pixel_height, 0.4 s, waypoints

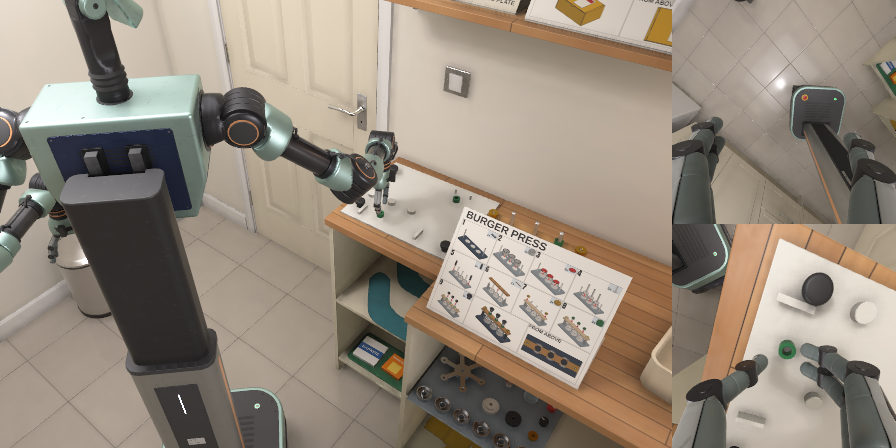R 108 1145 1382, 0 100 0, 24 0 97, 35, tips 0 -26 146, 12 26 147, -12 25 147. L -742 1077 1114, 0 100 0, 100 0 10, 126, tips 0 75 145, 12 -74 147, -12 -74 147. Base. Camera 1203, -2 66 75, 100 3 0

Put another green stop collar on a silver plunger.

R379208038500500500492t500506500i500496500m500496500 L080253127 B500500500
